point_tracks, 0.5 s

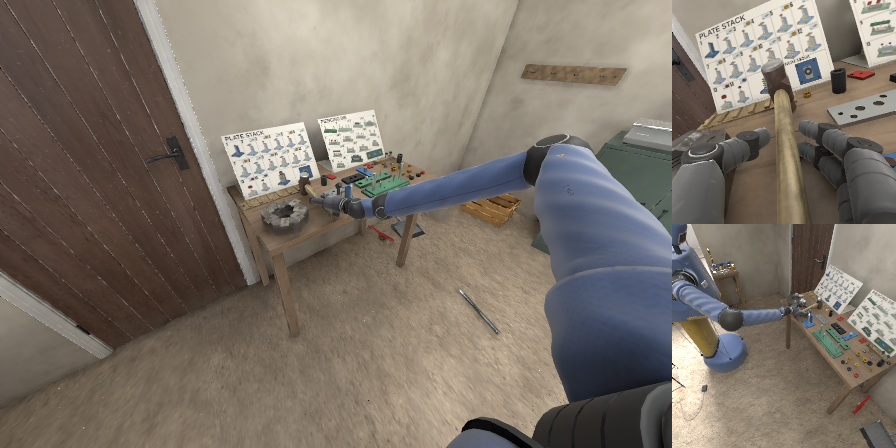R -80 -111 1009, -61 -22 76, 78 -3 62, 34, tips 0 -29 175, 15 28 177, -15 28 177. Base. Head -14 38. Camera 1380, 0 -78 -62
0: (333.5, 202.3, 0.918)
1: (312.2, 198.2, 0.992)
2: (322.3, 198.6, 1.026)
3: (0.000, -0.029, 0.175)
4: (0.015, 0.028, 0.177)
5: (-0.015, 0.028, 0.177)
base: (0.000, 0.000, 0.000)
head: (-0.243, 0.663)

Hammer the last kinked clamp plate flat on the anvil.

0: (333.4, 202.3, 0.918)
1: (312.1, 198.2, 0.992)
2: (322.3, 198.6, 1.027)
3: (0.000, -0.029, 0.177)
4: (0.015, 0.027, 0.178)
5: (-0.015, 0.028, 0.178)
